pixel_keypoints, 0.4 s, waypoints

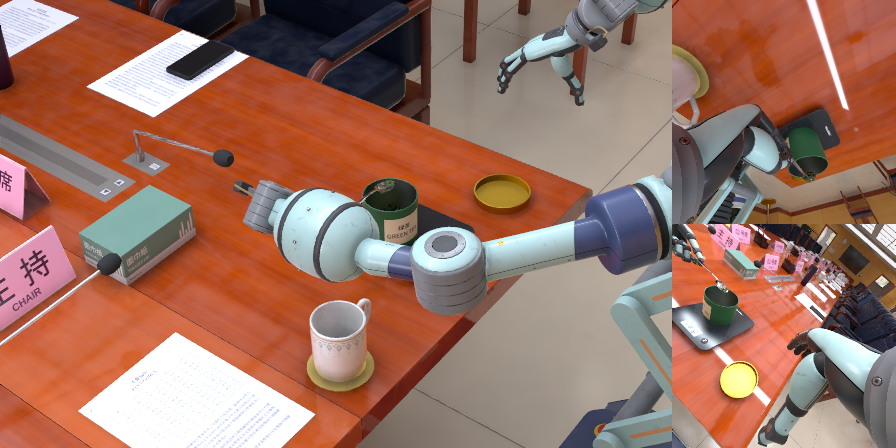R 358 -225 1958, 6 78 63, -91 -21 35, 96, tips 15 -21 117, 21 115 119, 4 116 120, -13 115 117. L 13 -15 1836, 61 -41 68, -8 -89 -46, 0, tips 16 -41 123, 17 -53 125, 7 -45 63, -10 -44 56. Camera 2041, -5 -78 -63

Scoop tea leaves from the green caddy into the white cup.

R706217500t500499500i500500500r500499501 L460532499505475498506495499t503482492i502518492r500500500
